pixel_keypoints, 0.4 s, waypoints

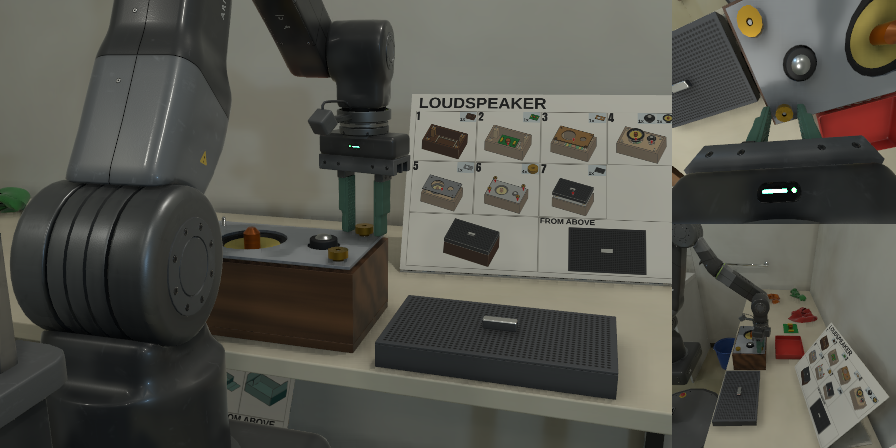R 38 0 988, 1 97 25, -85 -12 52, 37. Base. Camera 381, -1 -97 -26

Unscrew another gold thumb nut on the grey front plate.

R527364500538505493517493508 B500500500
